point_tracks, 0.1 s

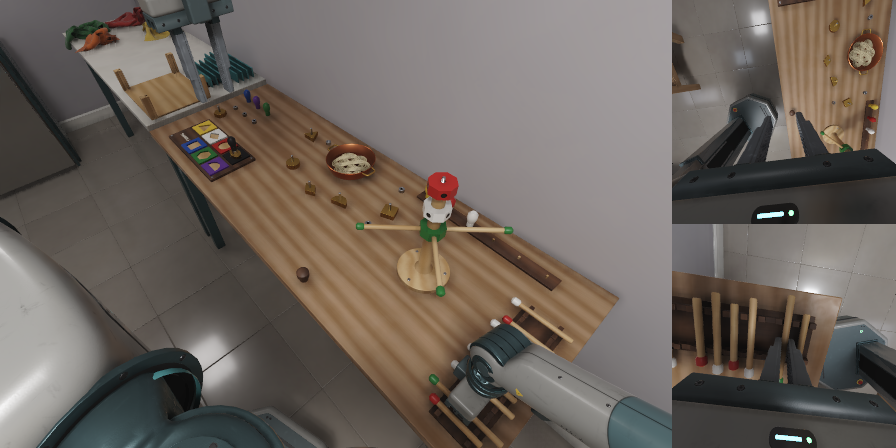R 254 366 703, 5 68 73, -76 50 -41, 11. L -226 -250 657, 5 68 73, 76 -50 41, 44. Base. Camera 803, -5 -67 -74
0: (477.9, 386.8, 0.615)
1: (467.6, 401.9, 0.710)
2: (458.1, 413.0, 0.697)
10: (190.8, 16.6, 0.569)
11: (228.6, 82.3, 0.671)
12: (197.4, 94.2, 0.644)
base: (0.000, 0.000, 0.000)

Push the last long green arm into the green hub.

0: (480.3, 384.0, 0.606)
1: (468.0, 401.6, 0.698)
2: (461.7, 408.8, 0.690)
10: (190.6, 16.6, 0.569)
11: (228.5, 82.3, 0.670)
12: (197.4, 94.3, 0.644)
